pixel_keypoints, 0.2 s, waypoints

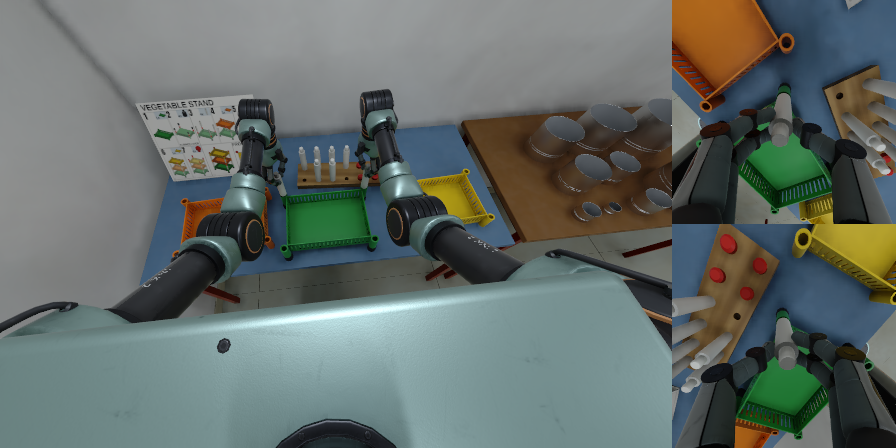R 106 -188 772, 2 47 88, 61 69 -38, 13, tips 0 -16 144, 12 16 146, -12 14 146. L -195 -158 758, -1 48 88, 46 -78 43, 13, tips 0 15 144, 12 -17 145, -12 -14 145. Base. Camera 794, 0 -45 -89

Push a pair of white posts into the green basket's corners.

R533376500527414497532420503t500526486i500478491m500480491 L434391509443428504441434511t500473485i500524489m500521490 B500500500
